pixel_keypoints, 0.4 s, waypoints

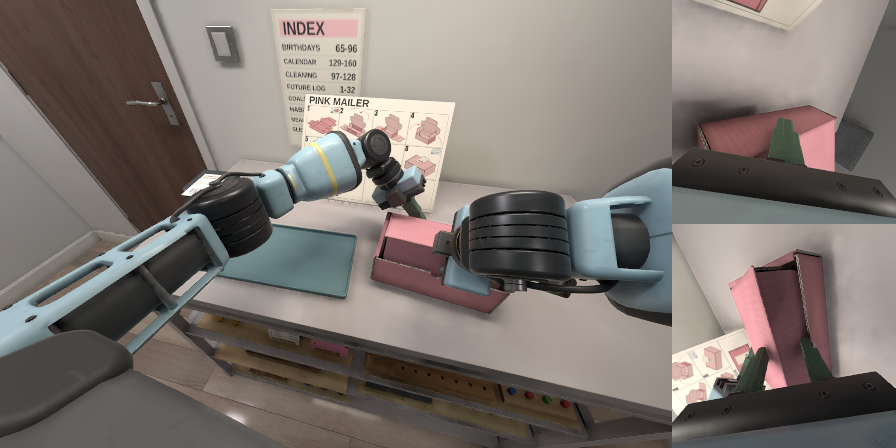R 205 57 401, 22 21 95, -27 95 -15, 46. L 206 -13 548, 64 70 31, 67 -32 -67, 0. Base. Camera 426, 0 -74 -67

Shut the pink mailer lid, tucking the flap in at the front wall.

R640495561612532535610587451 L555435501587487496578493505 B500500500
